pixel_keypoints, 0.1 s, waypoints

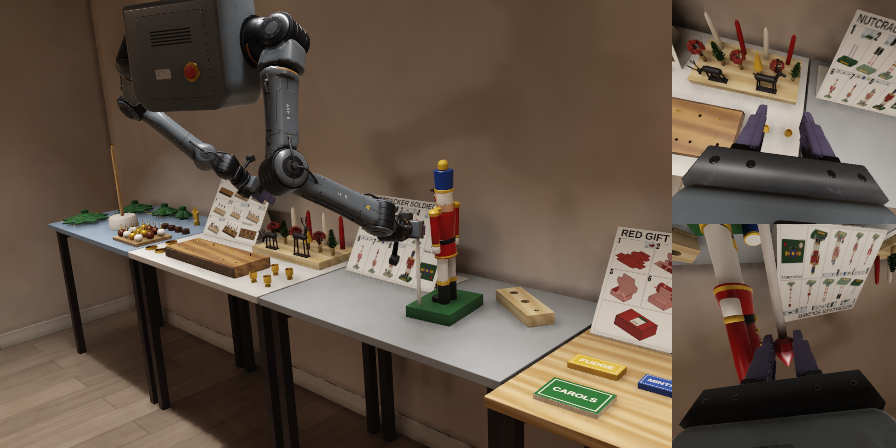R 233 17 1930, 43 3 90, -90 -3 43, 27. L -247 -88 2369, 57 50 65, 70 12 -70, 47. Base. Camera 1532, -7 -97 -23

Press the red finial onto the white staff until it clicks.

R564511501581513503574512497 L408435500436463500424461500 B500500500
